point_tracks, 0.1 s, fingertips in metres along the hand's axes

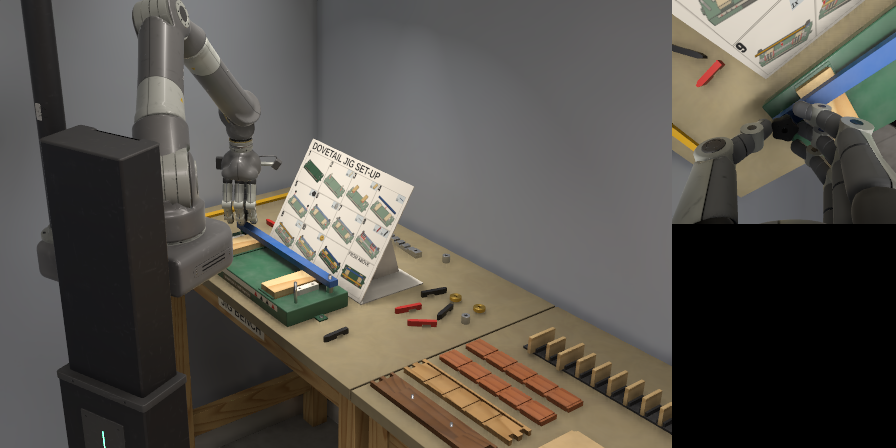R -241 -29 2418, -1 91 41, -7 41 -91, 31, tips 0 -27 176, 30 20 177, 0 27 179, -30 22 177. Base. Camera 1053, 0 -91 -40
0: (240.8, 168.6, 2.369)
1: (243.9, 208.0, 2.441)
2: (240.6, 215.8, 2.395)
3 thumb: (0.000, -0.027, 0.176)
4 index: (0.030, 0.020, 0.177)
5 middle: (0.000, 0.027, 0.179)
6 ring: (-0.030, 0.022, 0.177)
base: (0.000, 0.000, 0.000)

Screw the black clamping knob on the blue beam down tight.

0: (240.5, 168.9, 2.369)
1: (243.1, 209.5, 2.434)
2: (240.9, 215.0, 2.400)
3 thumb: (0.000, -0.024, 0.175)
4 index: (0.030, 0.021, 0.177)
5 middle: (0.000, 0.024, 0.178)
6 ring: (-0.030, 0.023, 0.177)
